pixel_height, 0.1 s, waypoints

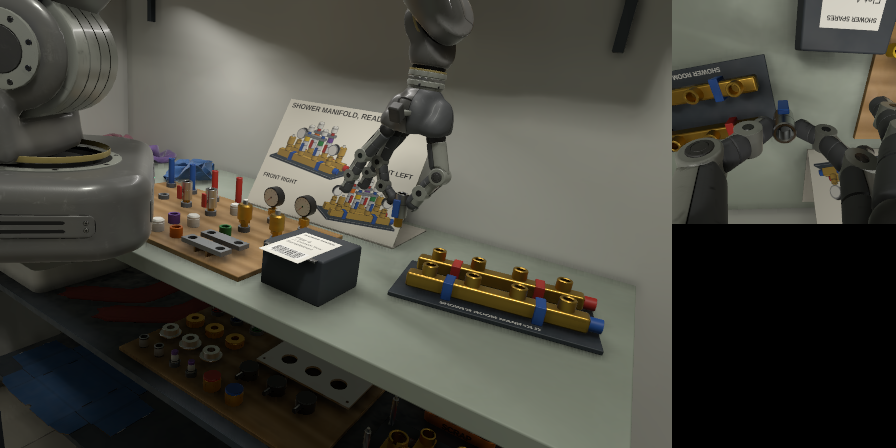R 135 174 767, -4 100 1, -82 -3 57, 18, tips 0 -21 175, 30 96 176, 0 20 177, -30 96 176. Camera 330, 3 30 95, 99 -12 0

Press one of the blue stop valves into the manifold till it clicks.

R459209153499506499485t500519492i500500500m500472487r500500500
